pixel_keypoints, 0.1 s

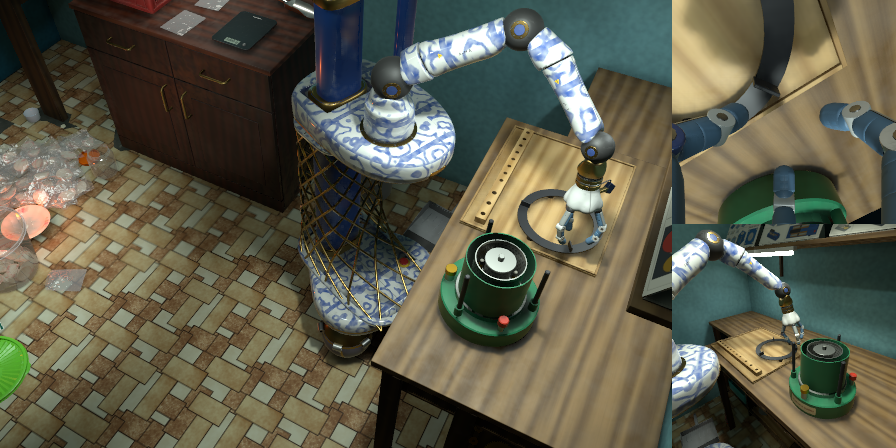R 609 28 1603, -1 82 57, 0 57 -82, 60, tips 0 -38 147, 33 19 146, -33 19 147. Base. Camera 1340, 0 -65 -76

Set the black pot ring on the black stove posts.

R746464512731508513742537509t500500500i499500500m500500500 B500500500
